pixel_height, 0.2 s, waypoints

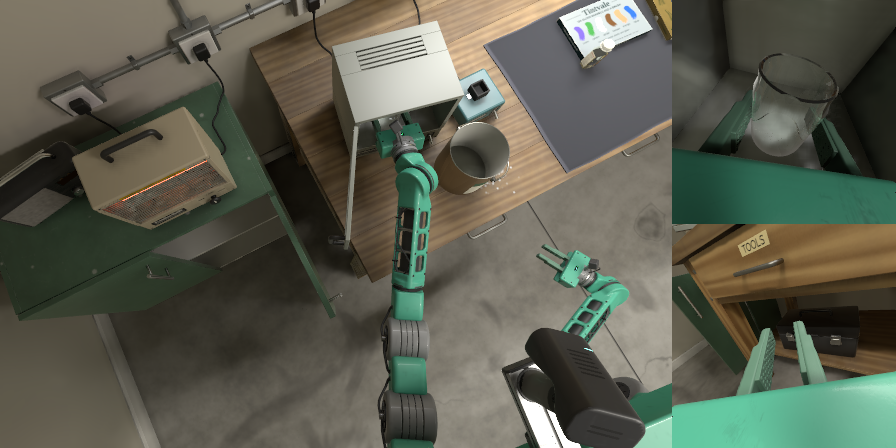R 670 1212 140, -83 5 56, 56 0 83, 26. L 137 924 485, -24 27 93, 97 0 25, 67. Base. Camera 1435, 0 98 18, 100 0 0

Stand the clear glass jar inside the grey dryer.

R539249223500501500500 L385107512499500500522 B500500500
